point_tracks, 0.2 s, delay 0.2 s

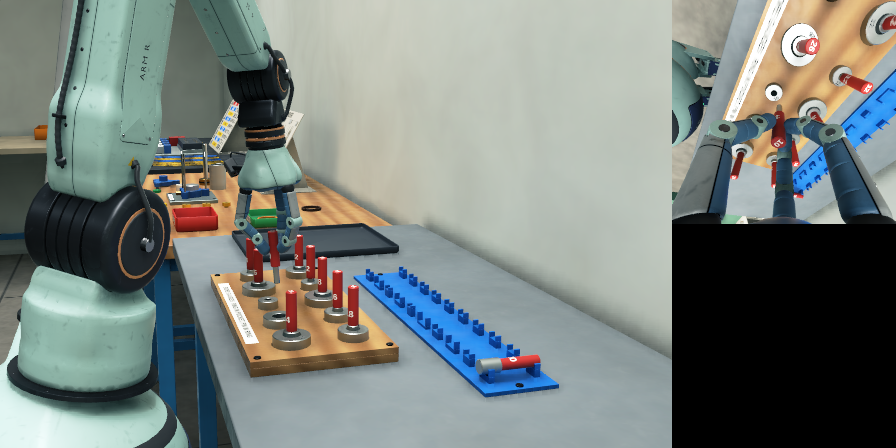R -89 31 1175, 9 97 22, 96 -15 25, 9, tips 0 -19 146, 7 5 144, -8 6 144. Base. Camera 380, 0 -98 -20
0: (267.5, 165.4, 1.148)
1: (267.1, 244.6, 1.171)
2: (285.5, 241.7, 1.178)
3: (0.000, -0.019, 0.146)
4: (0.007, 0.005, 0.144)
5: (-0.008, 0.006, 0.144)
base: (0.000, 0.000, 0.000)

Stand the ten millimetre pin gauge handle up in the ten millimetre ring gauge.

0: (257.0, 173.2, 1.149)
1: (261.7, 251.5, 1.174)
2: (274.4, 249.1, 1.179)
3: (0.000, -0.012, 0.143)
4: (0.003, 0.001, 0.142)
5: (-0.003, 0.001, 0.141)
